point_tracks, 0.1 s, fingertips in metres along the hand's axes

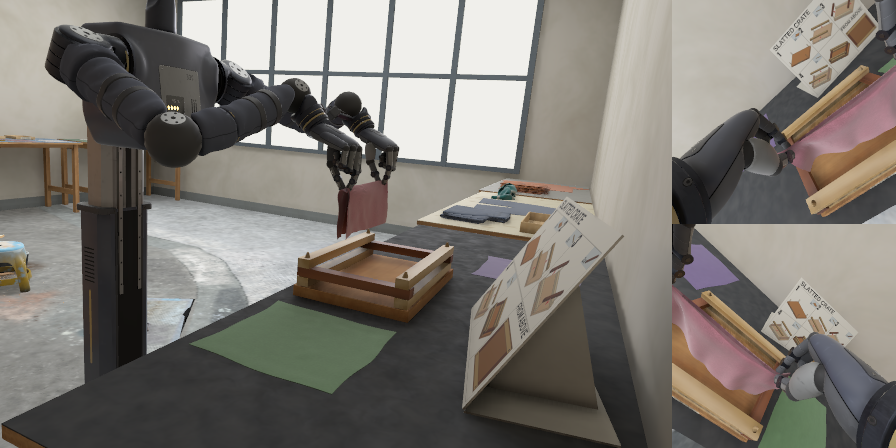R 21 -83 1063, 3 99 14, 94 2 -33, 0, tips 16 39 123, 19 53 124, 6 45 63, -10 43 56, -22 42 51. L 117 -113 1257, 3 99 14, -84 -5 54, 0, tips 18 -39 123, 18 -55 124, 7 -45 63, -10 -43 56, -22 -41 51. Base. Camera 1160, 8 -98 -19
0: (342.8, 128.1, 1.046)
1: (340.1, 184.6, 1.066)
2: (348.9, 184.5, 1.060)
3 thumb: (0.016, 0.039, 0.123)
4 index: (0.019, 0.053, 0.124)
5 middle: (0.006, 0.045, 0.063)
6 ring: (-0.010, 0.043, 0.056)
7 little: (-0.022, 0.042, 0.051)
10: (379.9, 131.3, 1.241)
11: (377.2, 178.9, 1.263)
12: (384.1, 179.0, 1.252)
13 thumb: (0.018, -0.039, 0.123)
14 index: (0.018, -0.055, 0.124)
15 middle: (0.007, -0.045, 0.063)
16 ring: (-0.010, -0.043, 0.056)
17 little: (-0.022, -0.041, 0.051)
base: (0.000, 0.000, 0.000)

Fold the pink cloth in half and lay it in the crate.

0: (339.8, 135.3, 1.050)
1: (338.4, 191.5, 1.069)
2: (347.2, 191.3, 1.062)
3 thumb: (0.017, 0.054, 0.118)
4 index: (0.020, 0.039, 0.118)
5 middle: (0.006, 0.044, 0.064)
6 ring: (-0.010, 0.042, 0.056)
7 little: (-0.021, 0.041, 0.051)
10: (377.6, 137.4, 1.245)
11: (376.0, 184.8, 1.265)
12: (382.9, 184.7, 1.254)
13 thumb: (0.016, -0.054, 0.118)
14 index: (0.019, -0.040, 0.118)
16 ring: (-0.011, -0.043, 0.056)
17 little: (-0.021, -0.041, 0.051)
